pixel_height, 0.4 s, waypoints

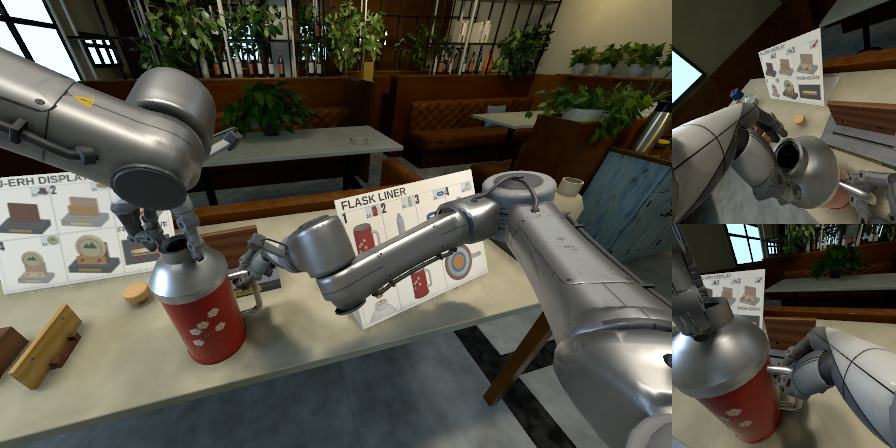R -189 378 358, -61 76 -19, -30 0 95, 0, tips 19 51 132, 25 59 135, 7 46 132, -11 46 60. L -263 257 326, 1 100 0, 95 -1 -31, 75, tips 11 -5 134, 25 -97 135, 7 -97 135, -11 -44 71. Base. Camera 521, 0 55 84, 100 0 0

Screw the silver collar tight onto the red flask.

R241282143500500500501t503524488i497484494m499493495r500499501 L175244263500484501501t500501499i500499500m500500500r500500499 B500500500
